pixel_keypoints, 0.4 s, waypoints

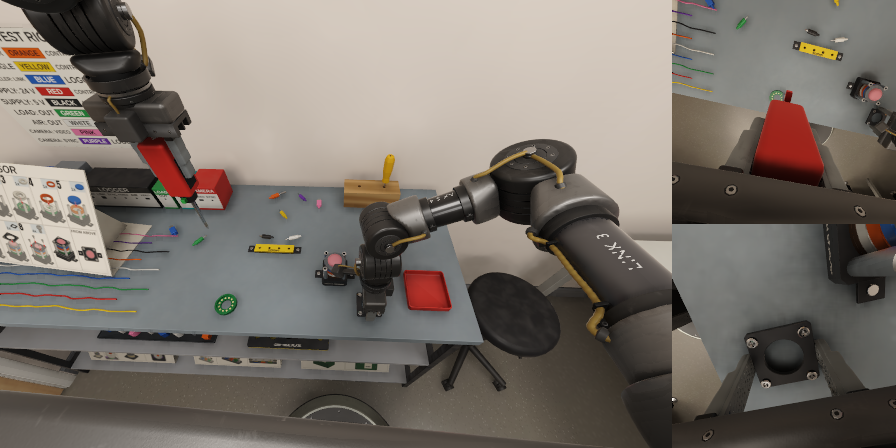R 87 207 666, 0 65 76, 3 -76 65, 64. L -279 -94 436, -1 65 76, 100 3 -2, 42. Base. Camera 1519, 0 -65 -76

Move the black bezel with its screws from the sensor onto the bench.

R537586508533639512531598504 L294308496352416498321416497 B500500500
